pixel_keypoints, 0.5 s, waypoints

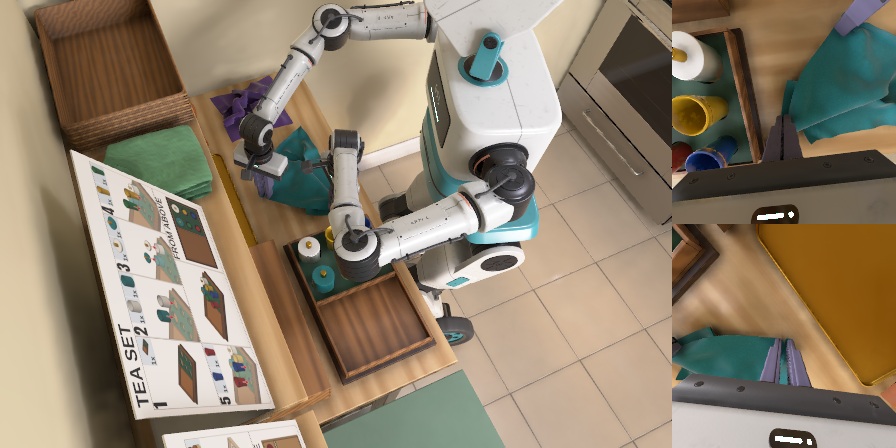R -190 -87 1442, -3 49 87, -92 -36 17, 10. L -5 -45 1409, -10 52 85, -41 -80 44, 2. Base. Camera 1230, 3 -49 -87

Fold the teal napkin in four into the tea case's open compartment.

R427414502434455503427451502 L502433500494466501500480499
